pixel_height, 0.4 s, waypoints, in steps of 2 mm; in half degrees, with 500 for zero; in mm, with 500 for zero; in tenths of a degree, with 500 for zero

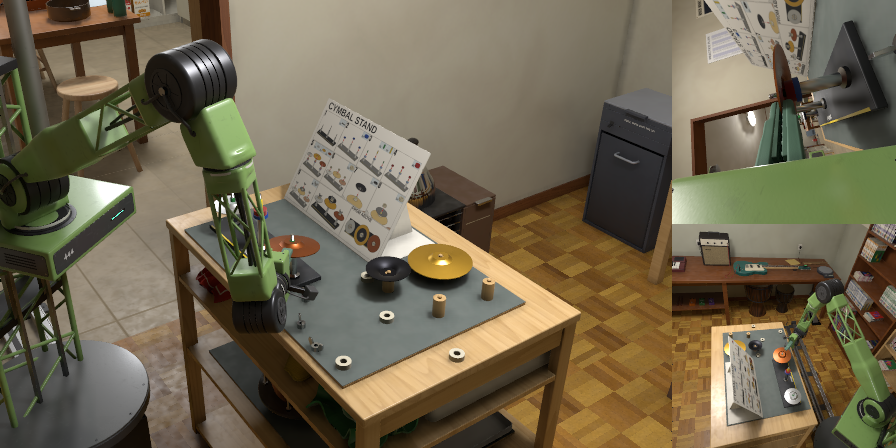R -101 931 1485, 18 4 98, -1 100 -4, 2. Base. Camera 1805, 0 50 87, 100 0 0

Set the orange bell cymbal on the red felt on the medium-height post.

R288251436502500500498 B500500500
